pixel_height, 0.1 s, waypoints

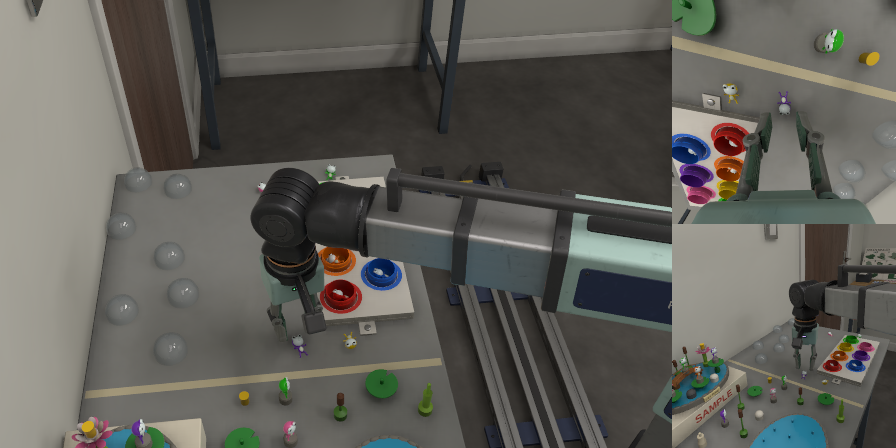R -58 822 606, 0 100 0, -93 0 -37, 32. Base. Camera 861, 0 72 70, 100 0 0

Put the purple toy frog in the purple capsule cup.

R295332020500499501500 B500499501
